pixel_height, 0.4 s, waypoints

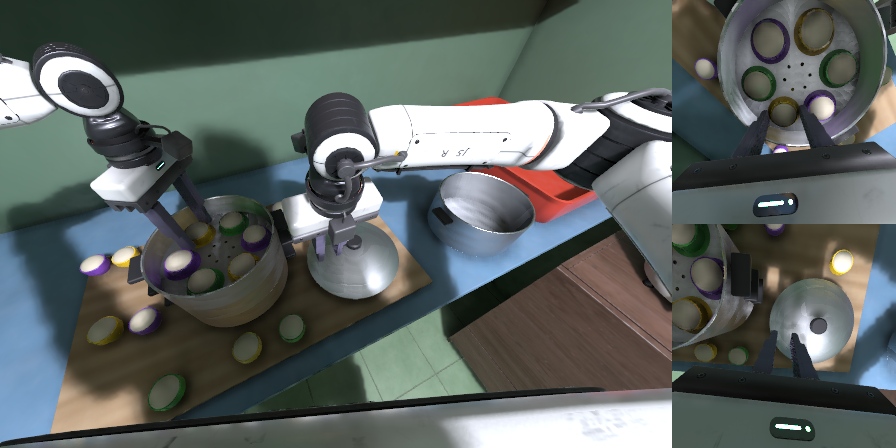R -15 365 239, -7 98 16, 92 0 38, 25. L -277 346 275, 0 100 0, -10 0 -99, 57. Base. Head -4 50. Camera 489, 0 77 64, 100 0 0

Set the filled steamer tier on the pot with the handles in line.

R326249127500502500500 L192226154500500500499 B500500500
